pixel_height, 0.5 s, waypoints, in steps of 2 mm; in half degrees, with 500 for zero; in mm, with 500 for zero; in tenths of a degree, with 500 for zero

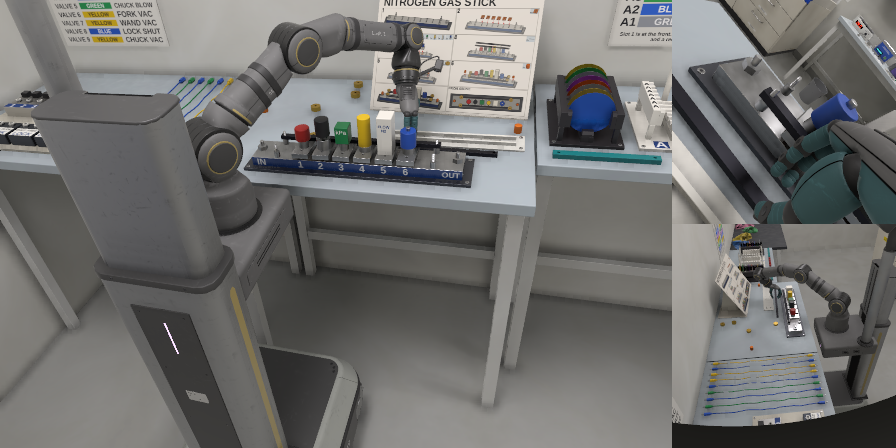R 126 613 1112, 2 100 4, -14 4 -99, 25, tips 13 20 104, 18 58 106, 3 58 105. Base. Camera 1509, -6 62 79, 100 9 0

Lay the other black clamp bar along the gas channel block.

R414136444499517499501t500500500i500500500m500500500 B500500500
